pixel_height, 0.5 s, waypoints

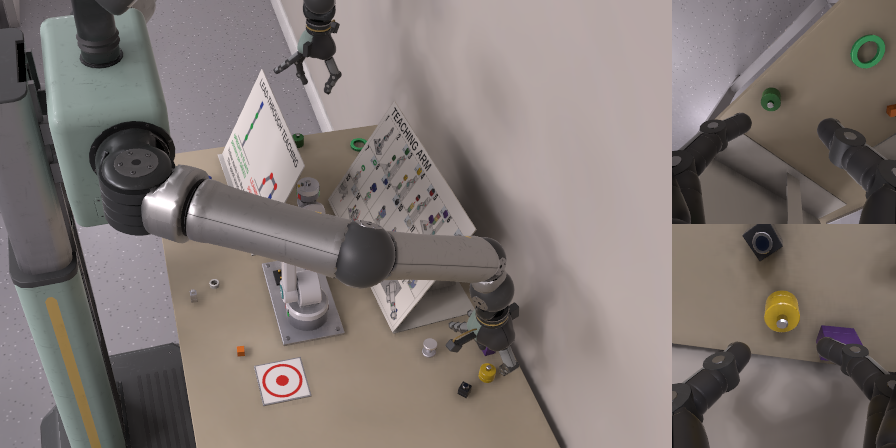R 344 1365 1009, 17 98 11, -52 -1 85, 49, tips 0 -35 145, 23 98 133, 0 32 146, -23 98 133. L -14 1266 1755, -3 100 -5, 84 0 -54, 49, tips 0 35 145, 23 -101 131, 0 -32 147, -23 -101 131. Base. Camera 1432, 2 71 71, 100 -3 0

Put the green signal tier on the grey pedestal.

R492355067500500500501t500500500i500504496m500500500r500504496 L297125055485492509500t500500500i500498499m500500500r500498499 B500500500
